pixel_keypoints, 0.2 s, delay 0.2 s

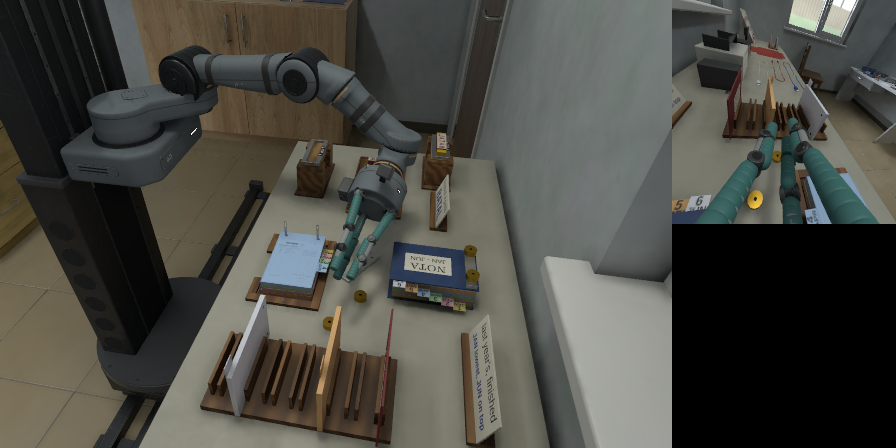R 12 77 760, -39 79 -47, -59 -61 -53, 21. Base. Camera 655, 2 -78 -62

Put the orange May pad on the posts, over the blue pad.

R523491396515597385491583403 B500500500
